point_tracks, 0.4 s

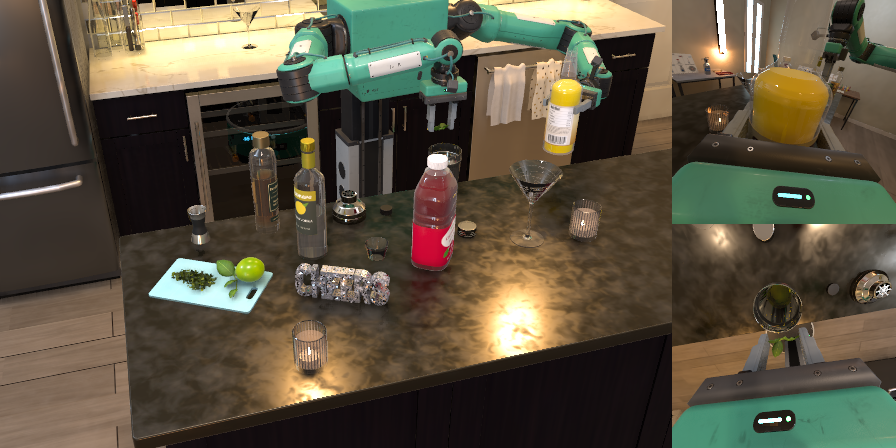R 272 -257 1953, 1 85 53, -96 15 -22, 44. L 617 -324 2056, -69 40 -61, -73 -34 60, 81. Base. Camera 1042, -2 -85 -52
0: (443.0, 80.4, 1.889)
1: (451.3, 122.7, 1.960)
2: (428.3, 125.6, 1.946)
10: (582.1, 91.7, 2.129)
11: (544.3, 99.9, 2.085)
12: (577.6, 109.1, 2.026)
base: (0.000, 0.000, 0.000)

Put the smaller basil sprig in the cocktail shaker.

0: (449.2, 99.6, 1.875)
1: (456.6, 141.6, 1.946)
2: (435.2, 144.5, 1.933)
10: (582.1, 91.1, 2.127)
11: (545.9, 99.8, 2.081)
12: (575.9, 108.0, 2.027)
